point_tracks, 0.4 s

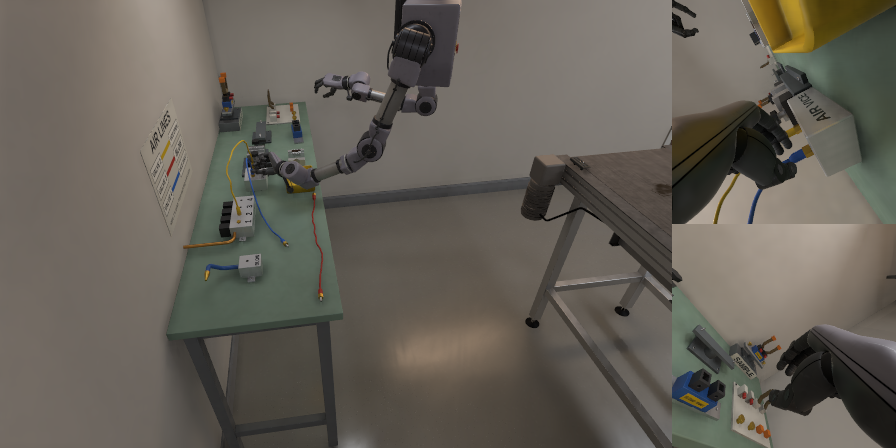R -73 -641 1964, -53 25 81, -81 -45 -38, 30, tips 15 25 125, 22 69 126, 5 70 126, -11 40 66, -27 37 59. L -332 -228 1661, -97 11 20, -8 64 -77, 19, tips 14 -30 124, 22 -65 126, 5 -64 125, -11 -40 66, -27 -38 59. Base. Camera 904, -4 -80 -60
0: (332.9, 78.7, 1.866)
1: (324.2, 94.9, 1.973)
2: (315.9, 89.1, 1.954)
3: (0.015, 0.025, 0.125)
4: (0.022, 0.069, 0.126)
5: (0.005, 0.070, 0.126)
6: (-0.011, 0.040, 0.066)
7: (-0.027, 0.037, 0.059)
10: (282.2, 163.7, 1.637)
11: (253.6, 170.5, 1.646)
12: (255.9, 165.4, 1.676)
13: (0.014, -0.030, 0.124)
14: (0.022, -0.065, 0.126)
15: (0.005, -0.064, 0.125)
16: (-0.011, -0.040, 0.066)
17: (-0.027, -0.038, 0.059)
base: (0.000, 0.000, 0.000)

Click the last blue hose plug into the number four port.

0: (332.8, 78.6, 1.867)
1: (324.1, 94.8, 1.973)
2: (315.8, 89.0, 1.954)
10: (279.3, 163.3, 1.637)
11: (250.7, 169.9, 1.646)
12: (253.1, 164.8, 1.677)
13: (0.015, -0.030, 0.124)
15: (0.005, -0.063, 0.125)
17: (-0.027, -0.038, 0.060)
